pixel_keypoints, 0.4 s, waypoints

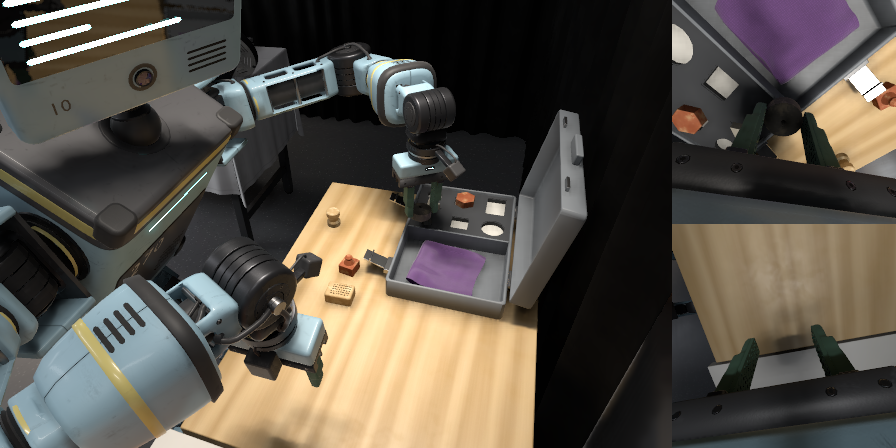R -59 191 610, 12 65 75, 95 16 -29, 61. L 170 -32 924, 6 78 63, -97 19 -15, 41. Base. Camera 667, -7 -77 -63

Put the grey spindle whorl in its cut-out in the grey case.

R434650500427704500483726500 L652394492631480489655467495 B500500500
